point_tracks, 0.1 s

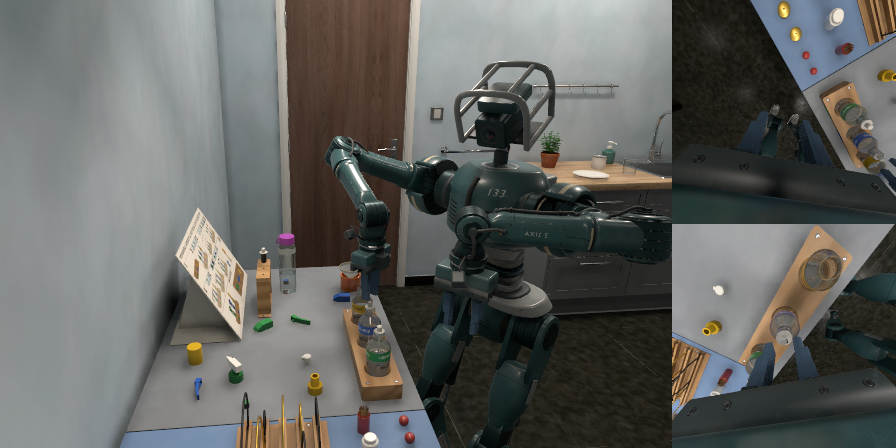R 86 174 1228, -1 95 32, 62 -25 74, 27. L 251 198 970, -1 94 33, -78 -21 58, 44. Base. Camera 753, 1 -94 -33
0: (370.5, 247.5, 1.189)
1: (363.7, 294.8, 1.211)
2: (374.1, 288.3, 1.245)
10: (465.9, 267.4, 0.930)
11: (445.3, 316.7, 0.989)
12: (475.2, 327.5, 0.952)
base: (0.000, 0.000, 0.000)

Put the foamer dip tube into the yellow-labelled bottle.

0: (358.6, 232.1, 1.200)
1: (351.4, 279.6, 1.219)
2: (363.3, 272.8, 1.259)
10: (466.0, 267.2, 0.931)
11: (445.3, 316.6, 0.989)
12: (475.3, 327.3, 0.952)
